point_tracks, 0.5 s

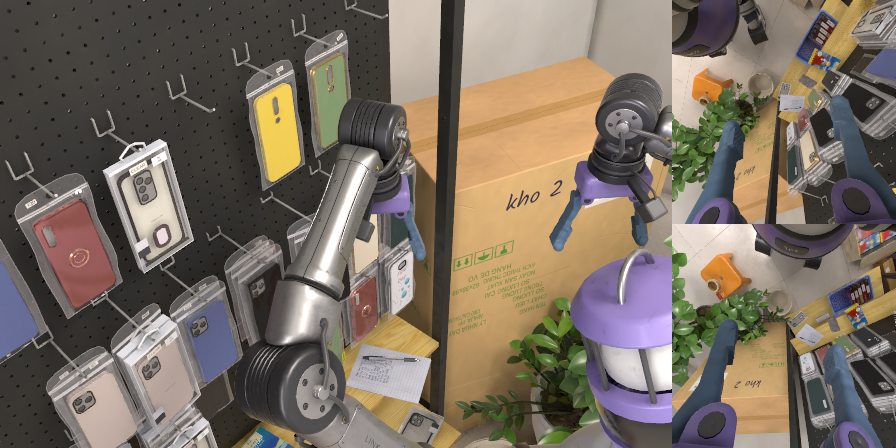R 370 18 975, 7 75 66, -100 6 4, 100. L 60 40 987, 7 75 66, -100 7 4, 100. Camera 1388, -7 -75 -66
0: (614.1, 167.6, 0.896)
1: (640.7, 233.3, 0.973)
2: (554.7, 238.7, 0.977)
10: (374.2, 184.7, 0.908)
11: (335.4, 253.3, 0.989)
12: (419.4, 248.0, 0.985)

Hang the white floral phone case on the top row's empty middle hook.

0: (614.0, 168.0, 0.897)
1: (640.6, 233.6, 0.973)
2: (554.6, 238.9, 0.978)
10: (375.2, 217.0, 0.911)
11: (353.7, 296.4, 0.980)
12: (435.8, 273.8, 0.973)
